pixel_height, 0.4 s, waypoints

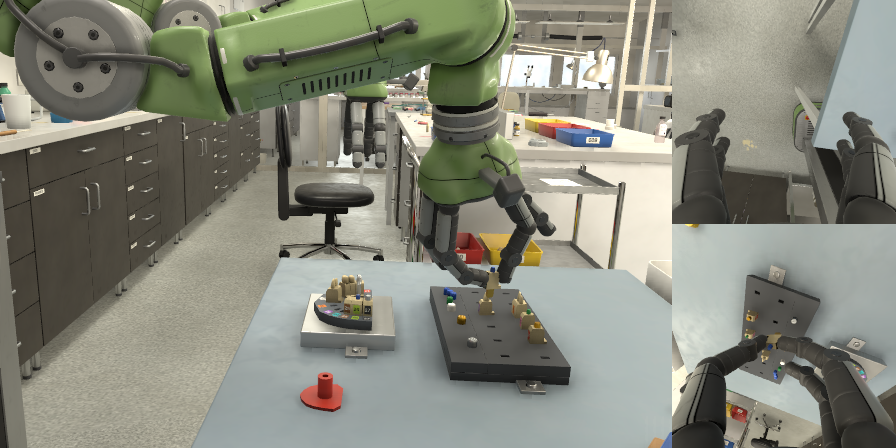R 145 198 632, 16 96 24, -94 22 -25, 9, tips 18 -24 147, 18 1 141, -18 8 146, -18 -99 132. L 49 141 1096, 0 100 0, 9 0 -100, 126, tips 18 74 147, 18 -74 147, -18 -74 147, -18 74 147. Base. Camera 298, 1 24 97, 100 -2 0

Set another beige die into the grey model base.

R364255100501448499491t500509497i500489494m500500500 L362153157 B500500500
